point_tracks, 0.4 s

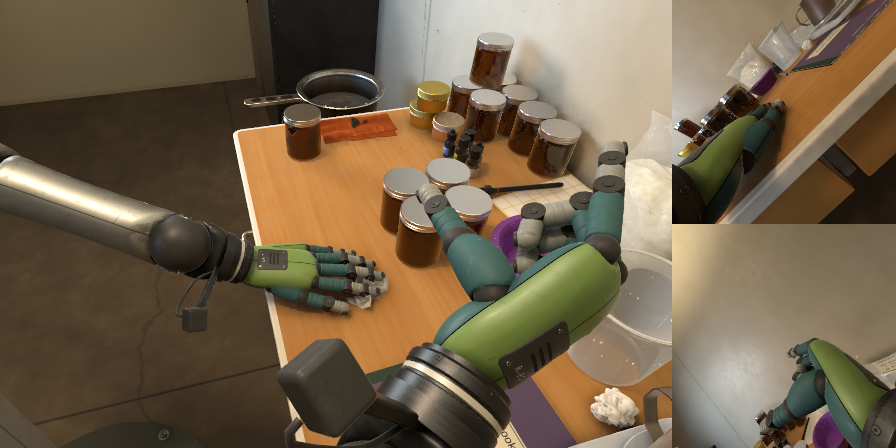R 121 -30 299, 8 -74 67, 92 -20 -34, 72, tips 15 -12 123, 16 105 124, 6 44 75, -10 40 66, -21 39 60. L -30 126 671, 34 61 71, -94 28 21, 30, tips 56 -104 74, 30 -144 96, 3 -154 101, -18 -144 97, -39 -121 88. Camera 1181, 1 -73 -68
0: (562.9, 342.8, 0.219)
1: (447.5, 193.3, 0.315)
2: (593.2, 160.6, 0.284)
3: (0.015, -0.012, 0.123)
4: (0.016, 0.105, 0.124)
5: (0.006, 0.044, 0.075)
6: (-0.010, 0.040, 0.066)
7: (-0.021, 0.039, 0.060)
10: (280.6, 262.9, 0.586)
11: (299.4, 311.2, 0.676)
12: (330.6, 302.9, 0.666)
13: (0.056, -0.104, 0.074)
14: (0.030, -0.144, 0.096)
15: (0.003, -0.154, 0.101)
16: (-0.018, -0.144, 0.097)
17: (-0.039, -0.121, 0.088)

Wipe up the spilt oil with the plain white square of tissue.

0: (563.3, 343.7, 0.219)
1: (447.9, 193.8, 0.315)
2: (593.5, 161.2, 0.284)
4: (0.016, 0.106, 0.124)
6: (-0.010, 0.040, 0.067)
7: (-0.021, 0.038, 0.060)
10: (292.8, 277.4, 0.580)
11: (312.0, 322.9, 0.669)
12: (333.7, 317.8, 0.663)
13: (0.056, -0.103, 0.075)
14: (0.024, -0.129, 0.109)
15: (0.004, -0.151, 0.104)
17: (-0.040, -0.123, 0.085)
